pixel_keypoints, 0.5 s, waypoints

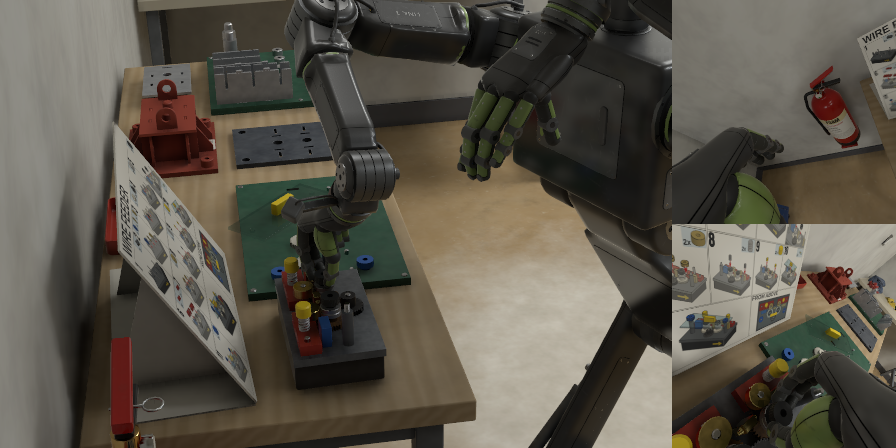R -19 73 1560, 5 88 47, -53 -38 76, 17, tips 15 31 124, 24 63 125, 6 64 125, -10 43 56, -22 42 51. L 190 -81 1166, 4 88 48, 85 -28 45, 96, tips 15 12 123, 21 -106 124, 4 -106 125, -13 -107 122, -28 -104 102. Base. Camera 1766, -4 -88 -47

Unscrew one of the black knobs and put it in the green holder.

R483463499494572510478574490t500518494i498490497m500491497r500500500l501499501 L676228500713367500631407500 B500500500
